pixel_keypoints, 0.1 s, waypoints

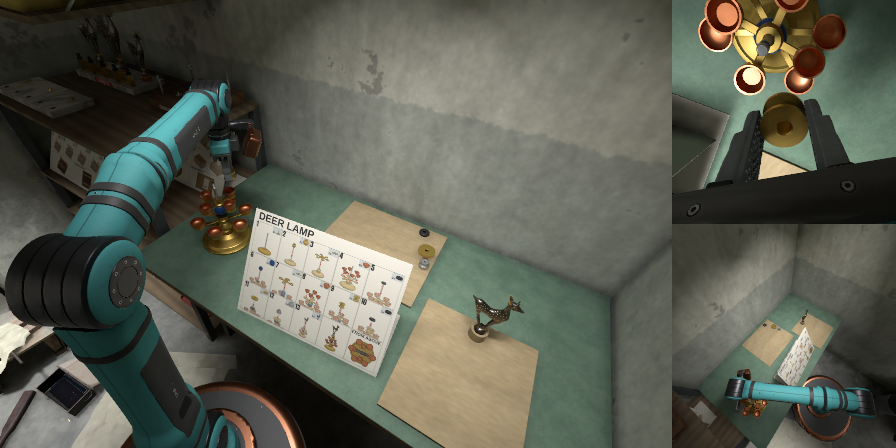R -321 -153 965, -2 74 68, -20 -67 72, 35. Camera 805, 2 -74 -67

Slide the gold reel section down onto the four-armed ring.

R364371487374432492375420484
